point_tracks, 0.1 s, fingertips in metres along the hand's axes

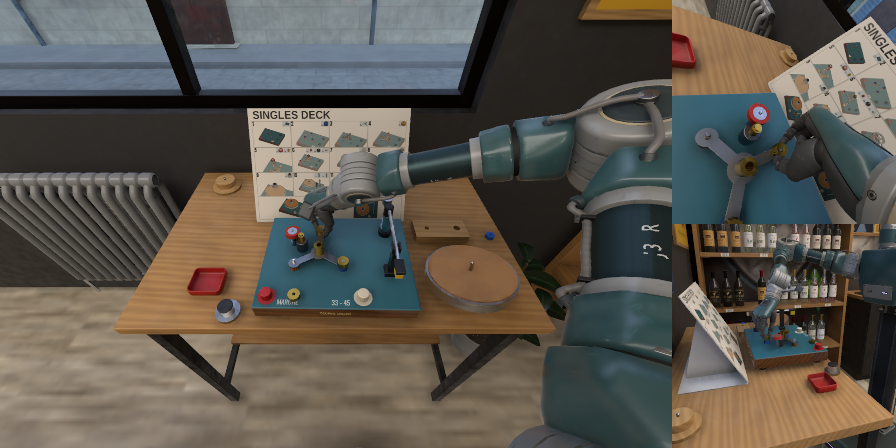R -37 10 639, 1 70 72, -64 -55 53, 9, tips 14 30 124, 15 64 125, 7 45 63, -10 42 56, -22 42 51. Base. Camera 1345, 0 -70 -71
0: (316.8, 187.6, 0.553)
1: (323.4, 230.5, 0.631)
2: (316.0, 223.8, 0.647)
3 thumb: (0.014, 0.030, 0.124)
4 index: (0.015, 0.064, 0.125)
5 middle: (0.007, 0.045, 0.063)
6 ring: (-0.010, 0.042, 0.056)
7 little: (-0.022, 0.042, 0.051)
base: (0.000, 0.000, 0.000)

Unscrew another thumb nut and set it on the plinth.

0: (316.7, 187.6, 0.553)
1: (321.9, 229.6, 0.633)
2: (316.9, 225.0, 0.644)
3 thumb: (0.016, 0.045, 0.119)
4 index: (0.018, 0.046, 0.119)
7 little: (-0.021, 0.041, 0.051)
